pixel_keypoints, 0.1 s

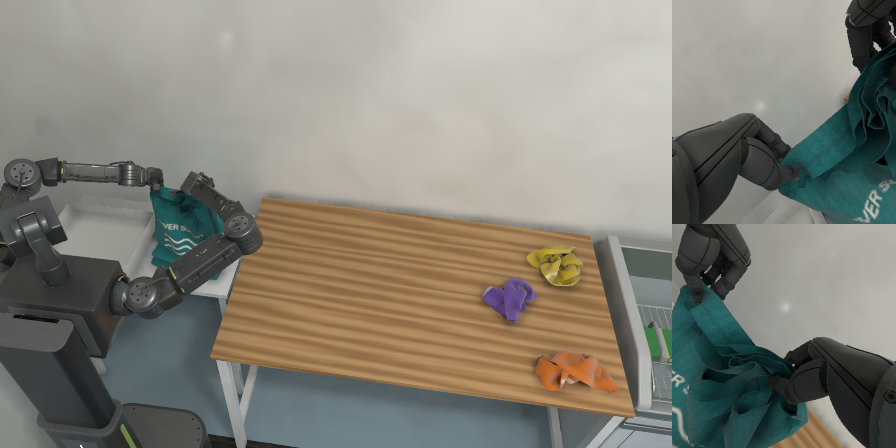R -467 -99 1929, -5 57 82, -6 -82 57, 0, tips 22 38 102, 23 51 107, 4 46 105, -11 41 103, -23 42 92. L -619 -126 1950, 0 58 81, -22 79 -57, 5, tips 11 -24 105, 18 -41 105, 4 -40 107, -11 -38 102, -23 -40 92. Base. Camera 1651, 3 -69 -72

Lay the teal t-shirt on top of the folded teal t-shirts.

R362420511367456509368451509t495524487i493479491m500491495r500501500l500500500 L318408511326445511328441508t506465484i497519490m501511493r501503498l500500500 B500500500
